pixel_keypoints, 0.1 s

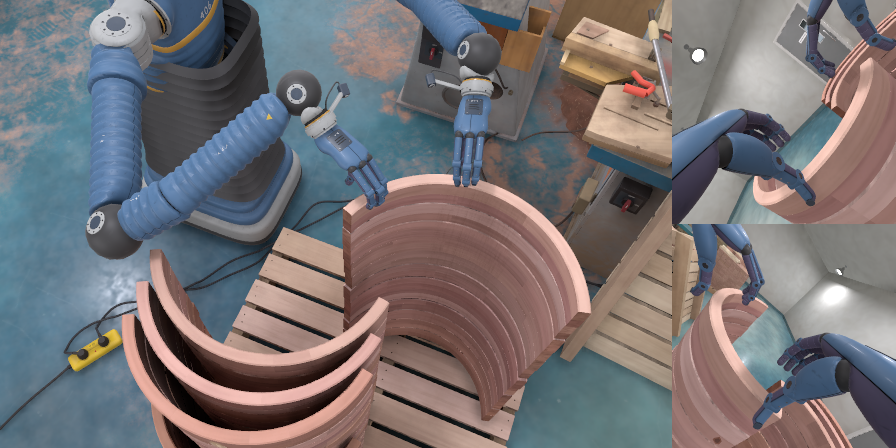R 55 -72 1331, 24 67 70, 63 44 -64, 76, tips 15 -4 142, 23 86 142, 6 87 142, -10 88 137. L 262 -111 1352, 4 85 52, 21 -51 83, 76, tips 15 5 142, 23 -87 142, 6 -87 142, -10 -88 137. Camera 2172, -1 -47 -88

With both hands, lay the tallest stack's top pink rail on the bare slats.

R512391517512442514539469519t500504501i500495500m500495500r500495500 L627348517624415513622443519t500495501i500505500m500505500r500505500
